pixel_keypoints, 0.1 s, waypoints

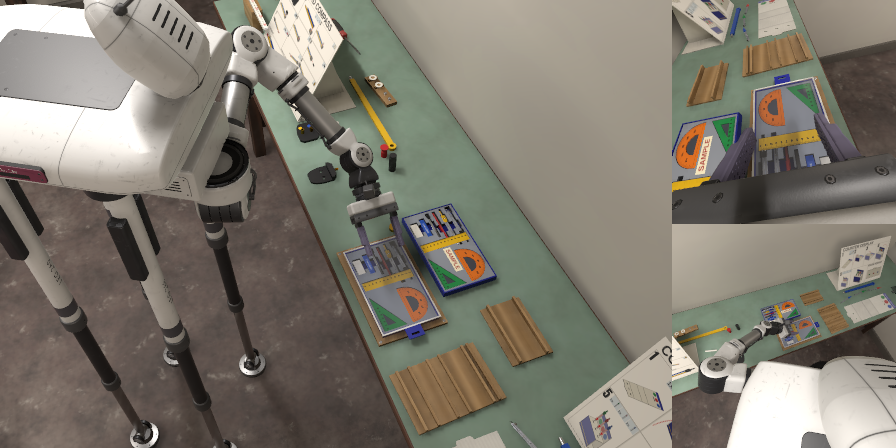R 117 54 1608, 30 95 -3, -93 29 -22, 71. Base. Camera 2186, -1 -63 -78

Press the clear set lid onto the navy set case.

R531451497571511499521534494 B500500499
